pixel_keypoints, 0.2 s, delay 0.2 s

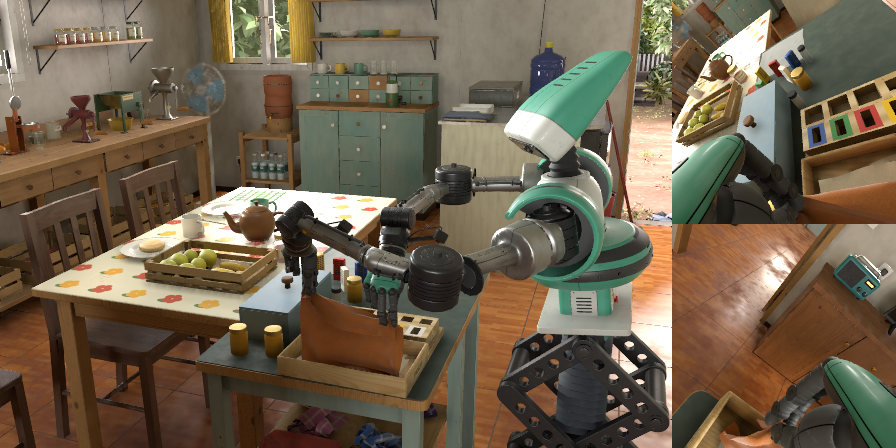R 118 205 1513, 1 95 30, -34 29 -89, 0, tips 14 44 124, 25 52 126, 5 57 124, -10 43 56, -22 42 51. L -60 146 1575, 3 96 29, -2 29 -96, 0, tips 14 -40 122, 24 -44 123, 5 -52 124, -10 -43 56, -22 -42 51. Base. Camera 1594, -2 -96 -29

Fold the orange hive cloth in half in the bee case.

R557569518558643517555649517t504523489i495486493m500491496r500500500l500500500 L474528517476604517477599516t503485494i496506497m500509496r500500500l500500500 B500500500
